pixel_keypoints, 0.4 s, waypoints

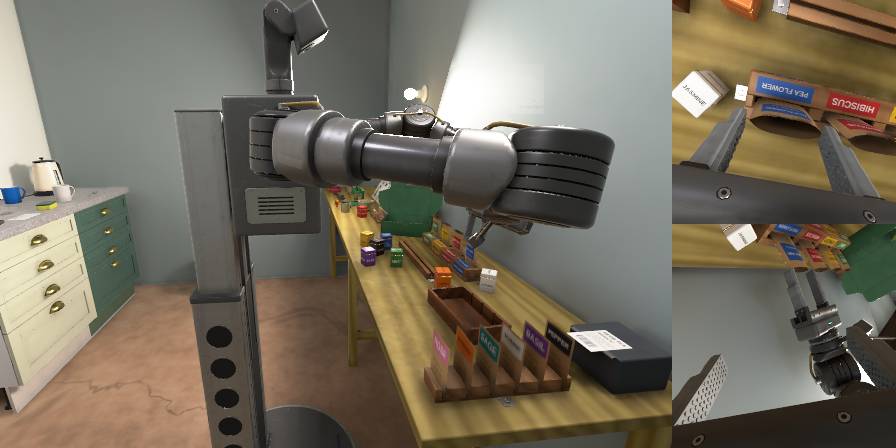R 407 -8 856, 37 16 91, -82 -40 40, 110. L 444 41 1094, -16 94 29, -11 -30 95, 68. Base. Camera 483, -1 -96 -28

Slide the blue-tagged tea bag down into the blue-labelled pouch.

R662480500 L645452493 B500500500
